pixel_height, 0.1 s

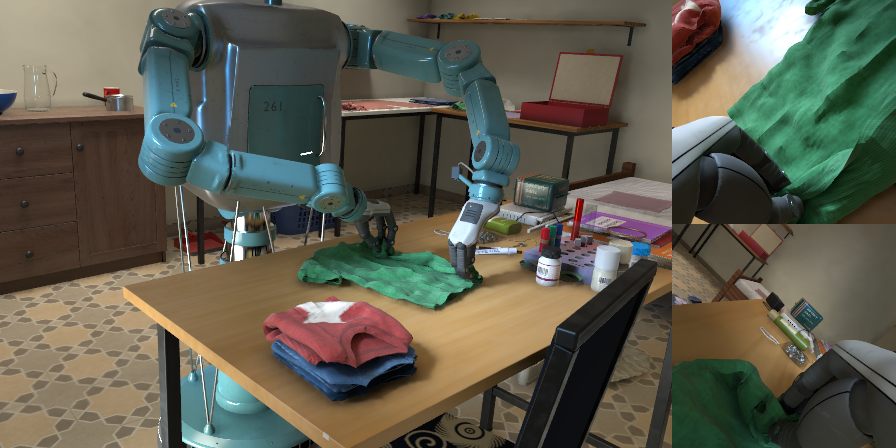R 106 404 1235, 25 94 24, 68 -34 65, 0, tips 13 45 121, 19 55 125, 4 55 125. L 269 412 1143, 19 95 24, 58 -30 75, 0, tips 15 -45 122, 16 -59 125, 4 -54 123. Base. Camera 440, 1 28 96, 100 -4 0

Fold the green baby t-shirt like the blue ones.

R374244042500497499500t506522489i501482492m501491496 L465268031500500500500t503477488i503521491m500504498
